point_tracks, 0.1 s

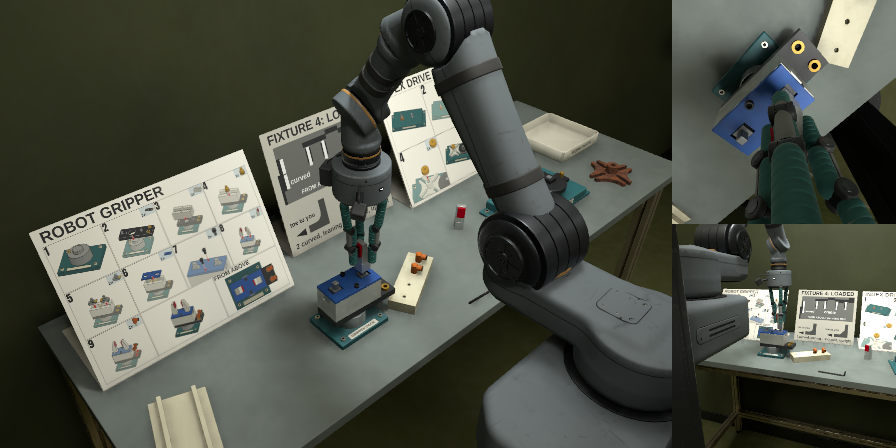R 47 54 1147, 3 80 60, 79 -39 48, 24. Base. Camera 884, -1 -80 -59
0: (360.5, 198.9, 1.075)
1: (351.4, 257.5, 1.137)
2: (369.8, 247.6, 1.158)
base: (0.000, 0.000, 0.000)

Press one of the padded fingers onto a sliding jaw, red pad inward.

0: (360.7, 200.1, 1.077)
1: (356.7, 255.7, 1.145)
2: (365.0, 251.3, 1.154)
